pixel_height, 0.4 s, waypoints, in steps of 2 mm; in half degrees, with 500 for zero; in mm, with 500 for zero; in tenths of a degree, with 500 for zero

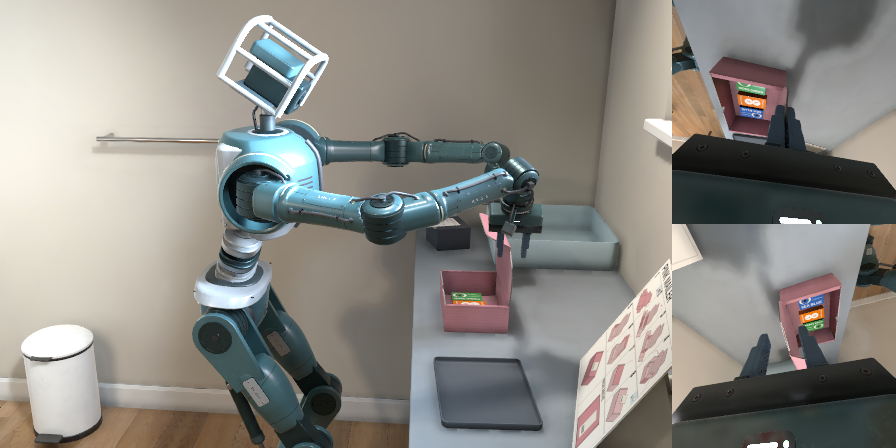R 391 566 1554, 7 93 37, -99 1 16, 40. L 428 627 1877, -1 93 -37, 100 -3 -9, 2. Base. Camera 1599, 0 31 95, 100 0 0

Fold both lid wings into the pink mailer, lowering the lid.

R508261501500506497494 L496230486499500500498 B500500500
